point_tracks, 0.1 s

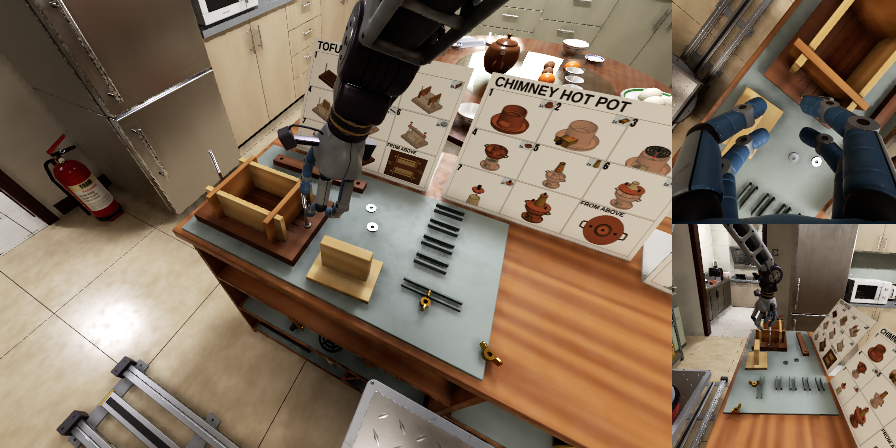R -32 -45 495, -31 57 76, -22 -82 52, 32, tips 19 -24 146, 18 24 147, -18 24 146, -18 -24 146. Base. Camera 534, 0 -63 -78
0: (339.1, 145.2, 0.404)
1: (320.1, 209.7, 0.481)
2: (314.5, 186.9, 0.509)
3: (0.019, -0.024, 0.146)
4: (0.018, 0.024, 0.147)
5: (-0.018, 0.024, 0.146)
6: (-0.018, -0.024, 0.146)
base: (0.000, 0.000, 0.000)

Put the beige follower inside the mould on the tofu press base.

0: (352.8, 156.9, 0.399)
1: (326.0, 218.0, 0.476)
2: (324.6, 194.4, 0.505)
3: (0.019, -0.025, 0.146)
4: (0.018, 0.025, 0.146)
6: (-0.018, -0.025, 0.146)
